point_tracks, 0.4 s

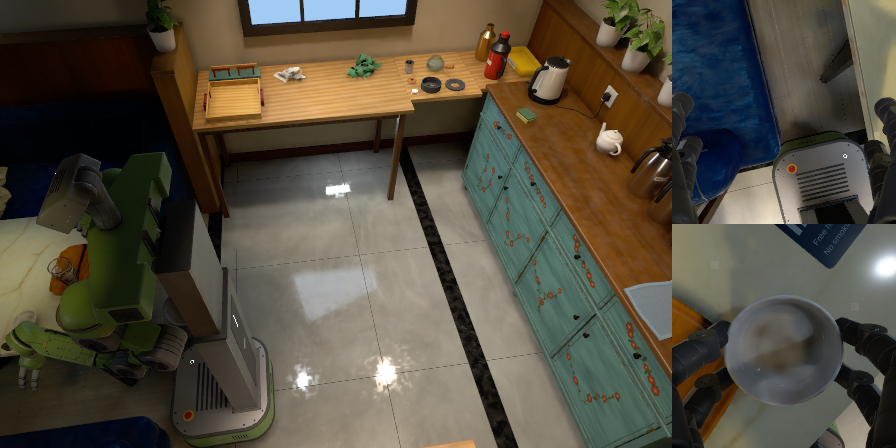R -1065 27 1914, -15 50 85, 69 -56 45, 69, tips 18 -43 146, 18 42 146, -18 42 147, -18 -43 146. L -988 471 1435, -34 56 75, 11 -77 63, 126, tips 18 74 147, 18 -74 147, -18 -74 147, -18 74 147. Base. Camera 2312, 0 -63 -77
0: (87.8, 215.2, 1.812)
1: (87.4, 234.8, 1.894)
2: (106.3, 223.4, 1.934)
3: (0.018, -0.043, 0.146)
4: (0.018, 0.042, 0.146)
5: (-0.018, 0.042, 0.147)
6: (-0.018, -0.043, 0.146)
10: (33.5, 351.5, 1.344)
11: (51.8, 343.0, 1.480)
12: (28.0, 385.6, 1.389)
13: (0.018, 0.074, 0.147)
14: (0.018, -0.074, 0.147)
15: (-0.018, -0.074, 0.147)
16: (-0.018, 0.074, 0.147)
base: (0.000, 0.000, 0.000)

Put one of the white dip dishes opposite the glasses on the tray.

0: (67.2, 230.5, 1.756)
1: (69.5, 248.6, 1.842)
2: (86.7, 239.3, 1.874)
3: (0.018, -0.033, 0.146)
4: (0.018, 0.028, 0.145)
5: (-0.018, 0.026, 0.145)
6: (-0.018, -0.027, 0.145)
10: (33.3, 351.7, 1.344)
11: (51.7, 343.1, 1.480)
12: (27.9, 385.7, 1.389)
